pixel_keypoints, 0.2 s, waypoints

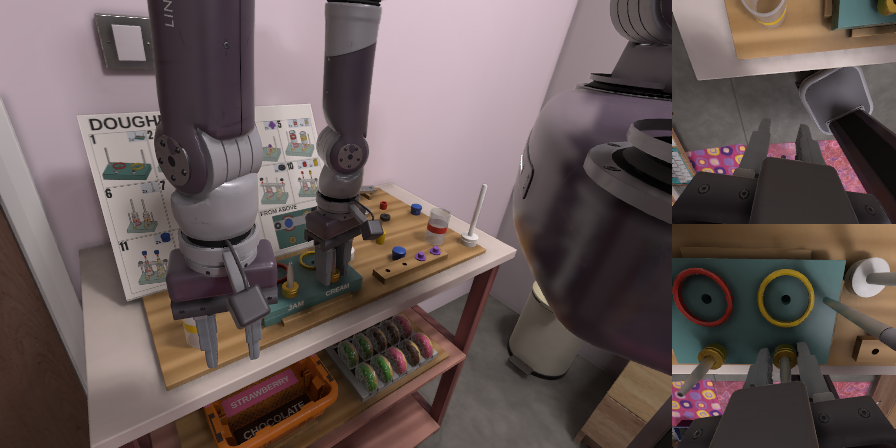R -7 84 615, -7 87 49, 71 -30 64, 32. L -114 136 383, -7 87 49, 95 -10 30, 33. Base. Camera 438, 7 -87 -49

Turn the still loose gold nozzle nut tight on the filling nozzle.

R500479501490581491499557509 L387548500421674500372688500 B500500500
